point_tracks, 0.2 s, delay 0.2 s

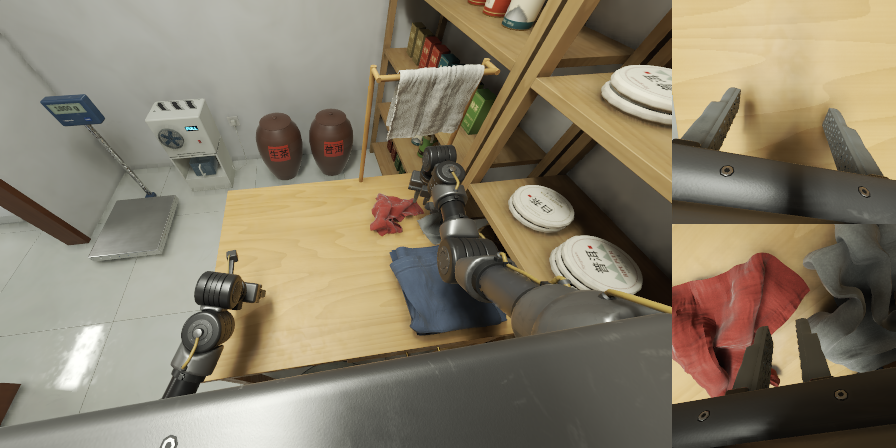R 300 -85 877, 5 48 88, 95 25 -19, 23. L -257 198 719, -6 28 96, 99 13 2, 78. Base. Head -9 54. Camera 1553, 0 -58 -81
0: (428.9, 177.6, 0.772)
1: (413.2, 197.7, 0.881)
2: (425.5, 200.5, 0.873)
10: (232.8, 289.7, 0.604)
11: (263.5, 292.7, 0.720)
12: (230.1, 288.6, 0.718)
base: (0.000, 0.000, 0.000)
head: (-0.149, 0.949)

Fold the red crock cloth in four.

0: (429.0, 177.4, 0.795)
1: (411.0, 199.7, 0.898)
2: (426.7, 200.8, 0.895)
10: (232.9, 289.7, 0.604)
11: (263.5, 292.7, 0.720)
12: (230.1, 288.6, 0.718)
head: (-0.151, 0.949)
